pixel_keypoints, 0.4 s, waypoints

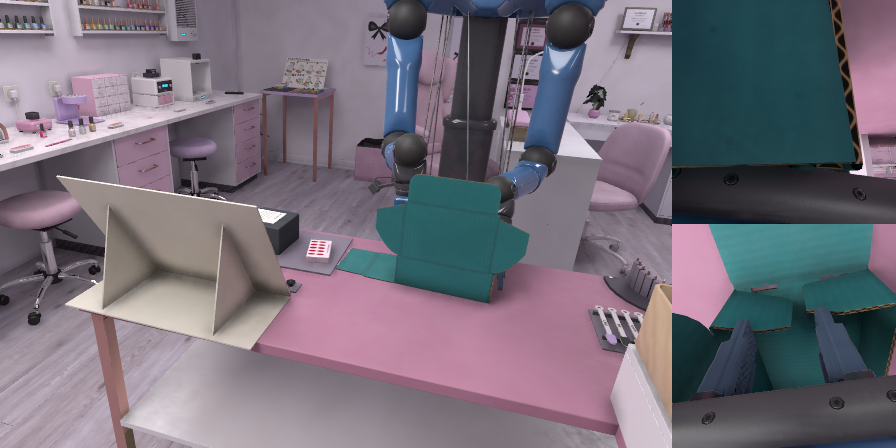R 172 49 1109, 3 96 28, 36 -27 89, 51. L 350 133 1048, -16 94 -28, 92 4 -39, 23. Base. Camera 546, 4 -92 -39

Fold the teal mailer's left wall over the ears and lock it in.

R571463504565545504573528509 L656518502657594506648593498 B500500500
